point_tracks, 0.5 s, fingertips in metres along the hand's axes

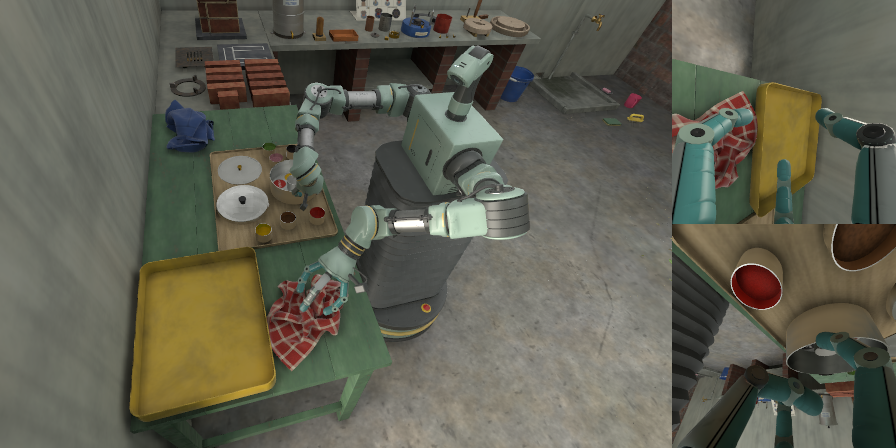R -86 -125 1310, 3 15 99, -75 -65 12, 68, tips 0 29 102, 42 24 147, -42 25 147. L -59 186 867, -58 80 16, -24 2 -97, 80, tips 0 48 147, 42 -24 147, -42 -24 147. Base. Camera 1038, 9 -65 -76
0: (308.3, 179.8, 1.192)
1: (320.5, 196.6, 1.305)
2: (302.8, 181.1, 1.316)
3 thumb: (0.000, 0.029, 0.102)
4 index: (0.042, 0.024, 0.147)
5 middle: (-0.042, 0.025, 0.147)
10: (339.4, 261.1, 0.848)
11: (303.9, 304.8, 0.818)
12: (316.5, 295.3, 0.915)
13 thumb: (0.000, 0.048, 0.147)
14 index: (0.042, -0.024, 0.147)
15 middle: (-0.042, -0.024, 0.147)
base: (0.000, 0.000, 0.000)

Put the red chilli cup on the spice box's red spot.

0: (325.3, 184.7, 1.197)
1: (325.5, 202.5, 1.313)
2: (306.5, 187.7, 1.303)
3 thumb: (0.000, 0.028, 0.102)
5 middle: (-0.042, 0.024, 0.147)
10: (339.3, 261.0, 0.848)
11: (303.8, 304.7, 0.818)
12: (316.5, 295.2, 0.916)
13 thumb: (0.000, 0.049, 0.147)
